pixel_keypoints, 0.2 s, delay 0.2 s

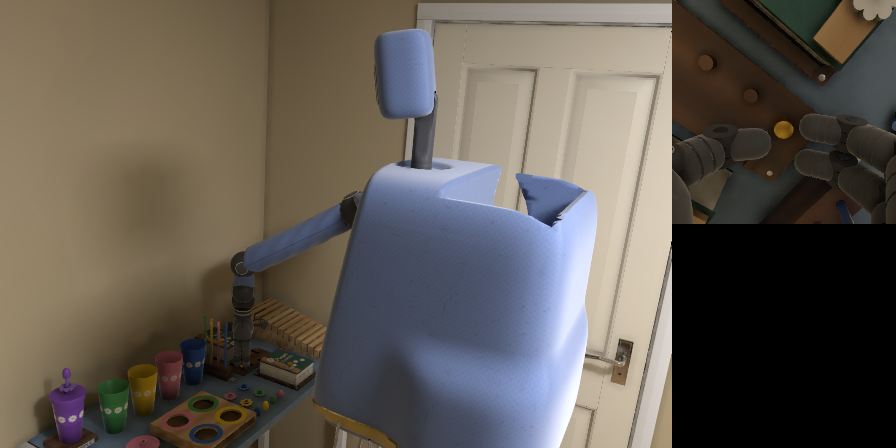R -324 481 2025, -5 97 25, 9 26 -96, 20, tips 0 -22 158, 15 21 160, -15 20 160. Base. Camera 1034, 6 -96 -26

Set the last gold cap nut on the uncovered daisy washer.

R405666502405710500404716505t500499500i500500500m500501501 B500500500
